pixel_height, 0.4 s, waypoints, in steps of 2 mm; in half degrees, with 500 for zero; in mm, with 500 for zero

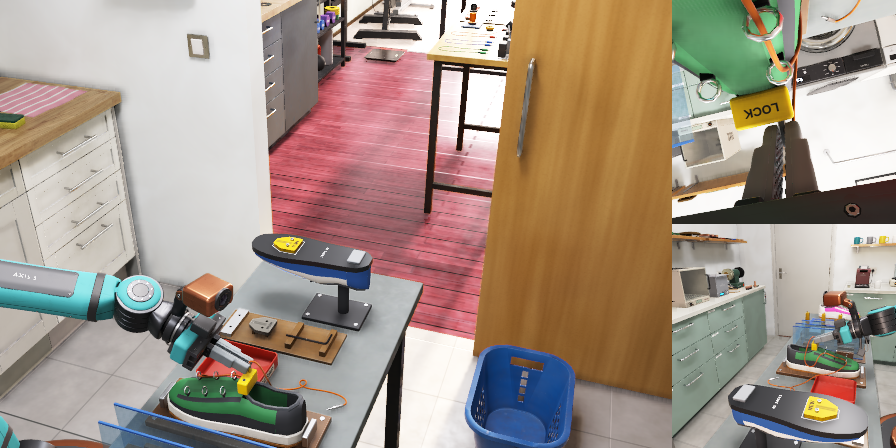R -168 858 990, 87 38 -30, 33 -2 94, 5. Camera 1851, 0 50 87, 100 0 0

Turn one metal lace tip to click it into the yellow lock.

R243364496500500500515
